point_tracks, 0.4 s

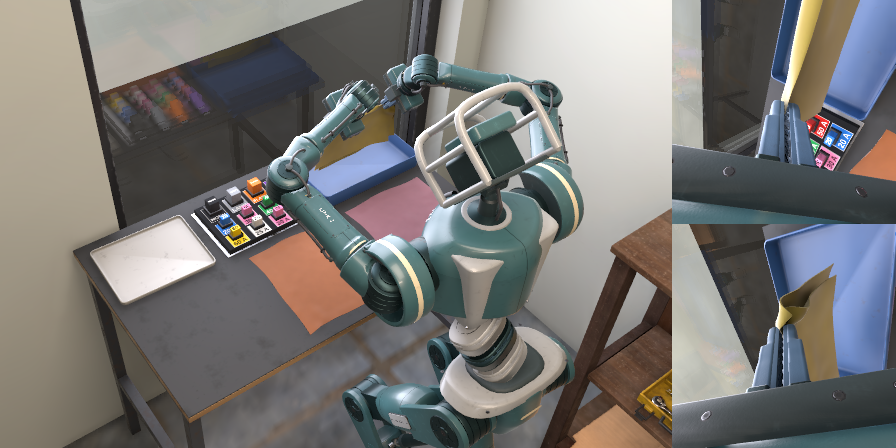R 134 -318 2153, -38 24 89, 46 89 -4, 2. L -18 -241 2066, -38 24 89, 47 88 -4, 2. Base. Camera 1493, 3 -71 -70
0: (406.9, 84.0, 2.046)
1: (384.0, 98.3, 2.154)
2: (387.9, 105.7, 2.153)
10: (346.7, 110.0, 1.959)
11: (330.0, 131.4, 2.065)
12: (325.9, 123.6, 2.066)
base: (0.000, 0.000, 0.000)

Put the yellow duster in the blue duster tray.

0: (398.3, 78.9, 2.085)
1: (374.5, 88.7, 2.192)
2: (377.6, 95.6, 2.193)
10: (338.7, 104.0, 1.998)
11: (319.8, 119.9, 2.105)
12: (316.5, 112.7, 2.104)
